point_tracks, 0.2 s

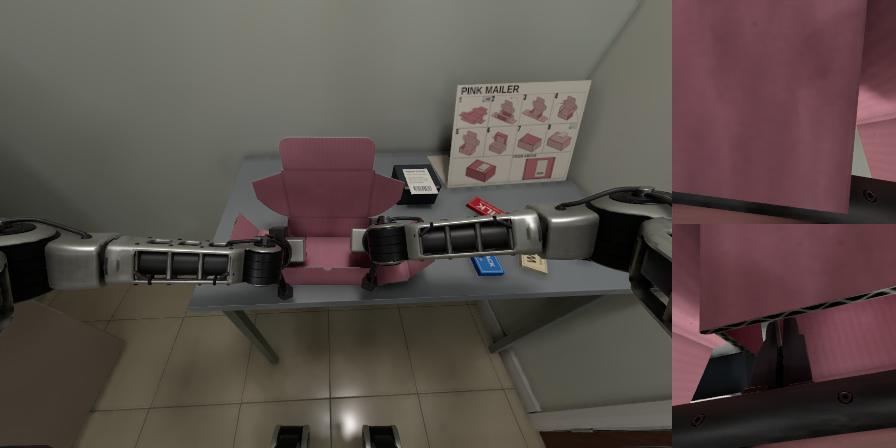R 87 36 589, 2 2 100, -100 -2 2, 2. L -120 40 594, 0 -12 99, -100 0 0, 3. Base. Head 0 49. Camera 514, 0 -66 -75
0: (377.9, 239.7, 0.469)
1: (374.4, 237.4, 0.589)
2: (365.5, 237.2, 0.589)
10: (275.4, 250.1, 0.475)
11: (282.6, 239.0, 0.594)
12: (291.9, 239.0, 0.594)
base: (0.000, 0.000, 0.000)
head: (0.001, 0.849)

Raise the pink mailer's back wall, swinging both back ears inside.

0: (377.6, 239.5, 0.471)
1: (373.6, 237.4, 0.590)
2: (365.5, 237.2, 0.591)
10: (275.2, 255.8, 0.481)
11: (283.0, 242.5, 0.600)
12: (291.1, 242.5, 0.600)
